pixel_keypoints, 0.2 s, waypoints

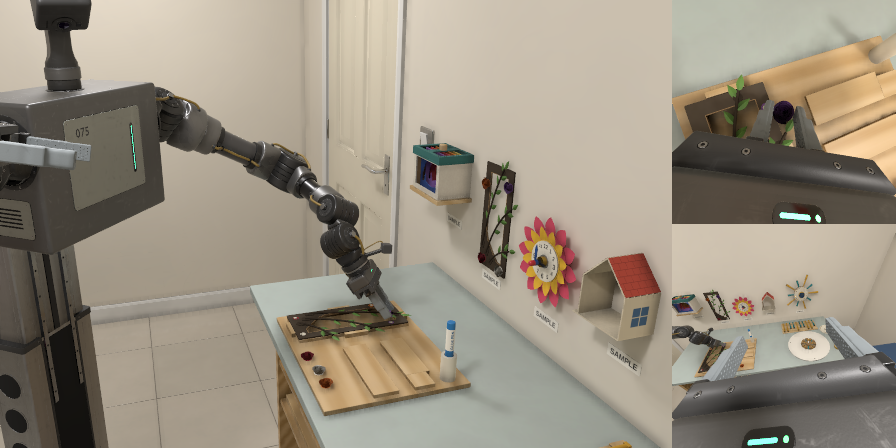R -310 -81 733, 96 11 26, 24 17 -96, 110. L 125 211 1526, 55 82 14, -23 32 -92, 28. Base. Camera 770, 0 -94 -33

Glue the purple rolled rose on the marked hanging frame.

L527568516552631519554620514
